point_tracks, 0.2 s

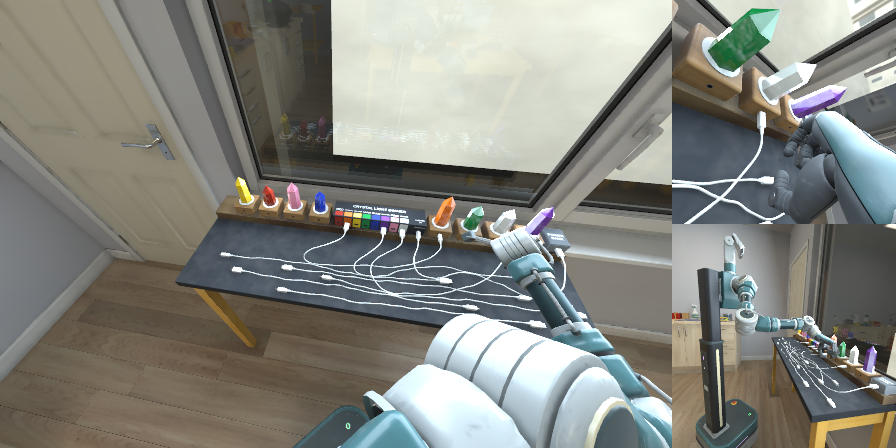R 513 104 710, 37 66 65, 58 -71 40, 8, tips 18 30 106, 18 64 108, 6 43 74, -10 40 66, -21 39 59. Base. Head -35 48. Camera 693, 0 -67 -74
0: (515.2, 232.4, 0.631)
1: (508.8, 262.3, 0.704)
2: (511.7, 254.9, 0.715)
3: (0.018, 0.030, 0.106)
4: (0.018, 0.064, 0.108)
5: (0.006, 0.043, 0.074)
6: (-0.010, 0.040, 0.066)
7: (-0.021, 0.039, 0.059)
base: (0.000, 0.000, 0.000)
head: (-0.608, 0.839)

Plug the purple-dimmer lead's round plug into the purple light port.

0: (531.2, 237.5, 0.628)
1: (528.5, 267.5, 0.694)
2: (529.2, 259.3, 0.708)
7: (-0.021, 0.040, 0.059)
